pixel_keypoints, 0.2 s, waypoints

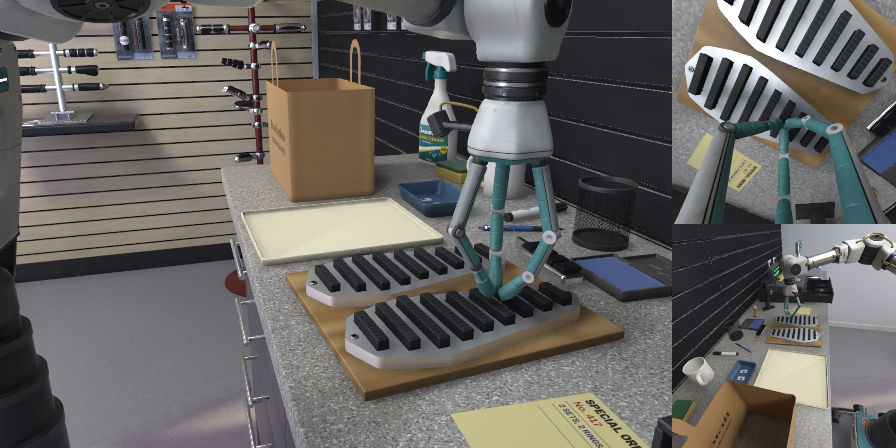R 176 68 613, 1 94 33, 94 -12 32, 5, tips 0 -9 199, 7 5 200, -8 5 200. Base. Camera 323, -1 -94 -33

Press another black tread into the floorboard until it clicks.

R665461513648617513663613511t500500501i500500500m500500500
